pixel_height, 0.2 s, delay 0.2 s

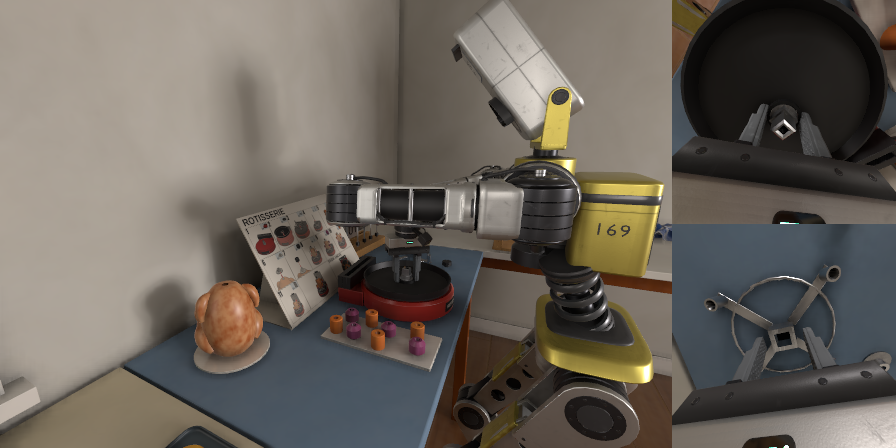R 279 404 1181, 0 100 0, -20 0 -98, 52. L 184 363 824, 0 100 1, -100 0 -9, 44. Base. Camera 435, -1 24 97, 100 3 0

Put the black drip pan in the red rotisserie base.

R410251018500500500448 L405276071500500500515 B500500500
